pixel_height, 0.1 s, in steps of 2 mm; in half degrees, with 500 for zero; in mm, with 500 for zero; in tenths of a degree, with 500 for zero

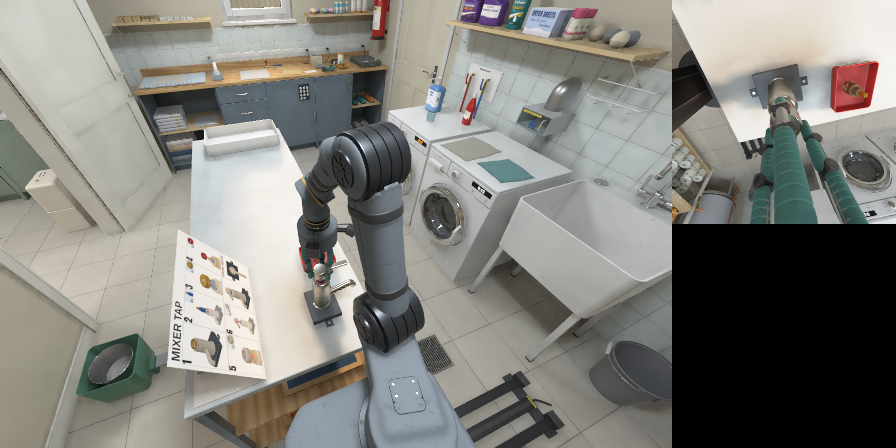R -47 641 476, -1 100 1, -78 -1 63, 44. Base. Camera 1697, 0 69 73, 100 0 0

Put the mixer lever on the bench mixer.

R319271525500499500491 B500500500
